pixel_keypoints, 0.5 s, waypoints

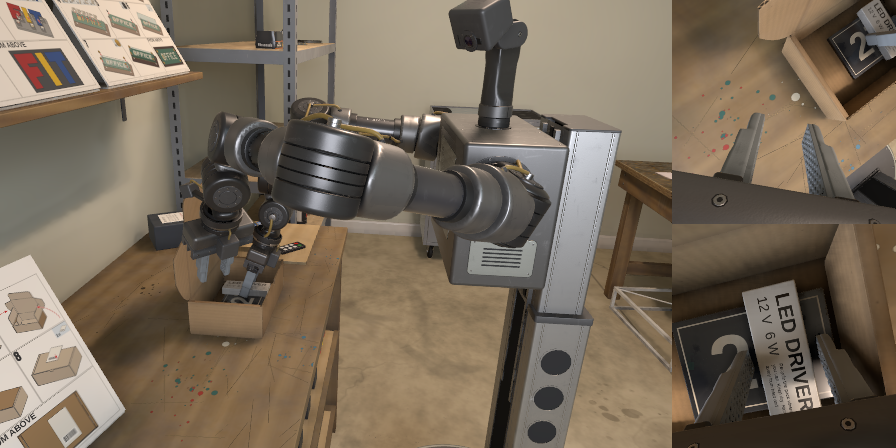R -213 150 1281, -37 86 35, 9 -34 94, 55. L -222 85 958, -24 72 65, 80 -24 55, 34. Base. Camera 1437, 3 -94 -35

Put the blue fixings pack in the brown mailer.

R435460501416534501422516501 L384497500 B500500500
